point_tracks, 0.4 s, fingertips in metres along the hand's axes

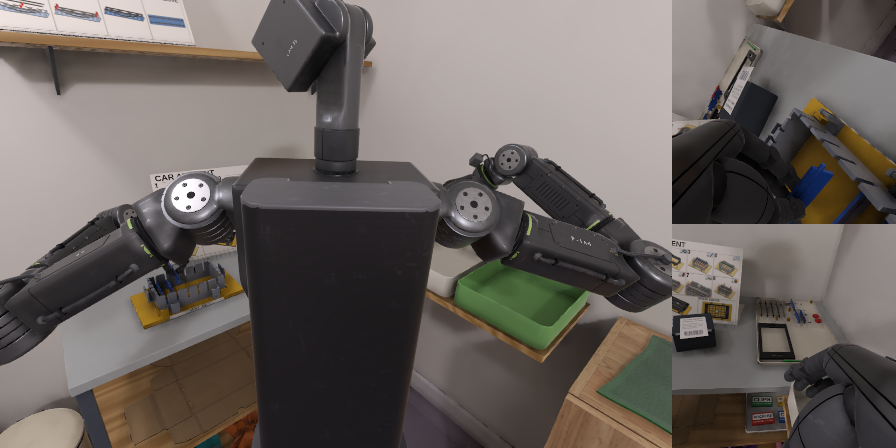R 252 -32 832, -54 81 21, -21 -38 90, 81, tips 13 -10 103, 18 89 104, 3 90 105, -11 90 102, -24 88 86. L -420 125 887, -18 81 56, -80 21 -57, 1, tips 12 -32 105, 20 -46 106, 6 -45 106, -8 -34 53, -18 -34 48. Base. Camera 578, 4 -92 -40
0: (468.2, 168.3, 0.806)
1: (448.2, 217.4, 0.787)
2: (428.2, 203.2, 0.877)
3 thumb: (0.013, -0.010, 0.103)
4 index: (0.018, 0.089, 0.104)
5 middle: (0.003, 0.090, 0.105)
6 ring: (-0.011, 0.090, 0.102)
7 little: (-0.024, 0.088, 0.086)
10: (169.9, 234.3, 0.821)
11: (169.9, 271.9, 0.881)
12: (178.6, 269.5, 0.893)
13 thumb: (0.012, -0.032, 0.105)
14 index: (0.020, -0.046, 0.106)
15 middle: (0.006, -0.045, 0.106)
16 ring: (-0.008, -0.034, 0.053)
17 little: (-0.018, -0.034, 0.048)
base: (0.000, 0.000, 0.000)

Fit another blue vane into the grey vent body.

0: (468.1, 168.3, 0.806)
1: (448.2, 217.4, 0.787)
2: (428.2, 203.2, 0.877)
10: (169.7, 236.5, 0.819)
11: (169.8, 274.1, 0.879)
12: (178.0, 271.9, 0.890)
13 thumb: (0.012, -0.035, 0.104)
14 index: (0.020, -0.044, 0.105)
15 middle: (0.005, -0.044, 0.105)
16 ring: (-0.008, -0.034, 0.052)
